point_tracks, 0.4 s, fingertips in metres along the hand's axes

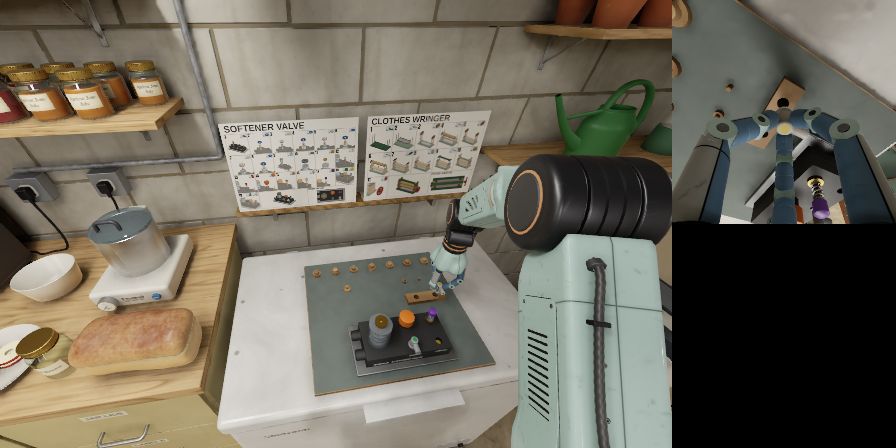R 303 175 775, 0 78 63, 17 62 -76, 14, tips 0 -14 146, 13 7 147, -13 8 146. Base. Camera 704, 0 -78 -63
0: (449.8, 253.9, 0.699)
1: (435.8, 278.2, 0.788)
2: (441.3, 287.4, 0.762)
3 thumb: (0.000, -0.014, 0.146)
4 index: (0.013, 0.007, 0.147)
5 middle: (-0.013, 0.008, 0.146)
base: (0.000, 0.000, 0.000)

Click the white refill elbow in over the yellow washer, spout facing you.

0: (458.2, 251.9, 0.618)
1: (442.8, 281.4, 0.701)
2: (446.6, 287.5, 0.686)
3 thumb: (0.000, -0.011, 0.145)
4 index: (0.007, 0.004, 0.144)
5 middle: (-0.008, 0.005, 0.144)
